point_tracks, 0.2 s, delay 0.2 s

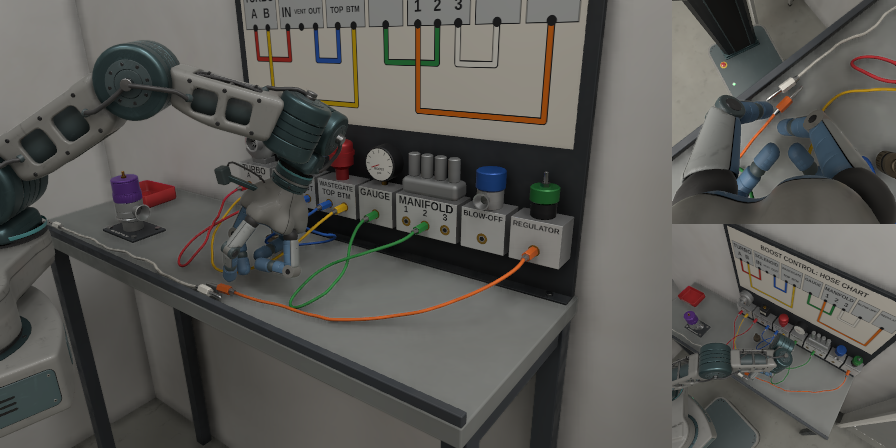R -147 74 917, -46 84 29, 49 -3 87, 34, tips 0 -32 158, 1 0 151, 0 20 124, -21 0 124. Base. Camera 431, -5 -93 -36
0: (276.0, 205.6, 0.882)
1: (233.5, 270.1, 0.893)
2: (254.4, 266.7, 0.940)
3: (0.000, -0.032, 0.158)
4: (0.001, 0.000, 0.151)
5: (0.000, 0.020, 0.124)
6: (-0.021, 0.000, 0.124)
base: (0.000, 0.000, 0.000)

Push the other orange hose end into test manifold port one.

0: (273.3, 205.9, 0.885)
1: (230.7, 269.7, 0.898)
2: (252.4, 266.5, 0.944)
5: (0.000, 0.021, 0.125)
6: (-0.020, 0.000, 0.124)
base: (0.000, 0.000, 0.001)
